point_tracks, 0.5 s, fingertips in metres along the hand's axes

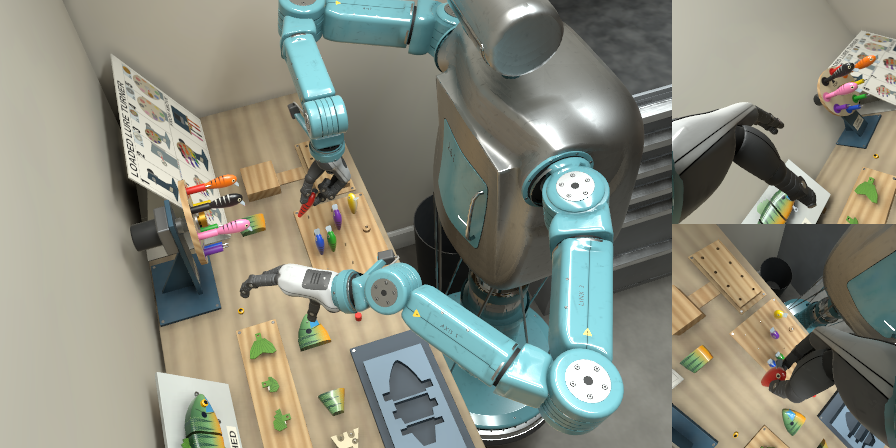R -49 -50 1328, -53 69 49, 76 12 64, 6, tips 14 32 124, 16 60 125, 6 45 63. L -90 128 1084, -44 47 76, 87 44 23, 96, tips 15 12 123, 21 -106 124, 4 -106 125. Base. Camera 1182, -8 -62 -78
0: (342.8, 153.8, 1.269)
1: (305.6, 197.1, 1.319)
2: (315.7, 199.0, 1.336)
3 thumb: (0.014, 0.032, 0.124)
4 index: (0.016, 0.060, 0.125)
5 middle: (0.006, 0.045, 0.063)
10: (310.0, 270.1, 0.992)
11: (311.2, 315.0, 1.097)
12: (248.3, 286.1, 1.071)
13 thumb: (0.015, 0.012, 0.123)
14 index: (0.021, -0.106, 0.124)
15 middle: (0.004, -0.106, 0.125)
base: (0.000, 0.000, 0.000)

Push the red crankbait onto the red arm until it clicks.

0: (333.8, 149.5, 1.275)
1: (282.2, 181.9, 1.297)
2: (288.6, 188.6, 1.307)
3 thumb: (0.017, 0.046, 0.120)
4 index: (0.018, 0.047, 0.120)
5 middle: (0.006, 0.044, 0.063)
10: (309.9, 270.0, 0.992)
11: (311.2, 315.1, 1.097)
12: (248.3, 286.2, 1.071)
